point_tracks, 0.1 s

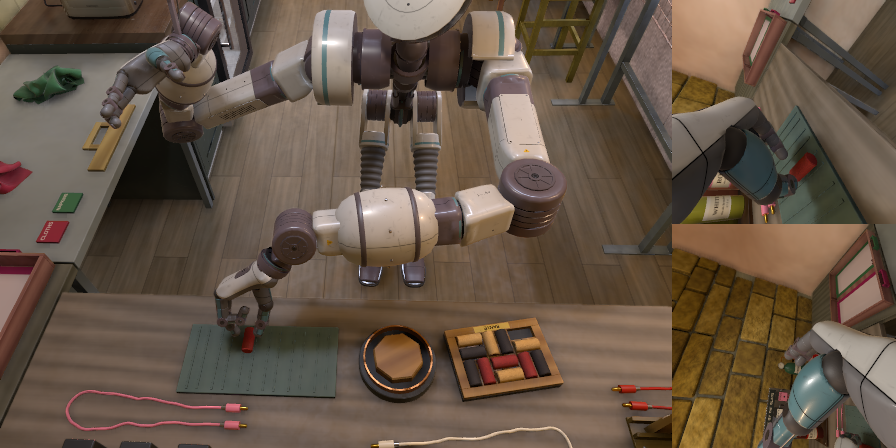R -346 -233 873, 28 64 -72, -88 47 8, 119, tips 21 -14 152, 30 130 154, 6 130 155. L -186 217 1006, 2 92 40, 100 0 -6, 13, tips 22 -34 153, 23 -82 155, 8 -55 93. Base. Camera 981, -4 -62 -78
0: (142.8, 66.1, 0.959)
1: (175.3, 74.3, 0.868)
2: (109.8, 112.4, 0.879)
3: (0.021, -0.014, 0.152)
4: (0.030, 0.130, 0.154)
5: (0.006, 0.130, 0.155)
10: (239.4, 277.1, 0.958)
11: (253.1, 327.8, 1.005)
12: (237.1, 327.5, 1.007)
13: (0.022, -0.034, 0.153)
14: (0.023, -0.082, 0.155)
15: (0.008, -0.055, 0.093)
base: (0.000, 0.000, 0.000)

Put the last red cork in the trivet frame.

0: (142.9, 66.1, 0.959)
1: (175.4, 74.3, 0.868)
2: (110.0, 112.4, 0.879)
10: (239.7, 278.2, 0.961)
11: (253.3, 328.7, 1.008)
12: (237.4, 328.4, 1.010)
14: (0.023, -0.081, 0.155)
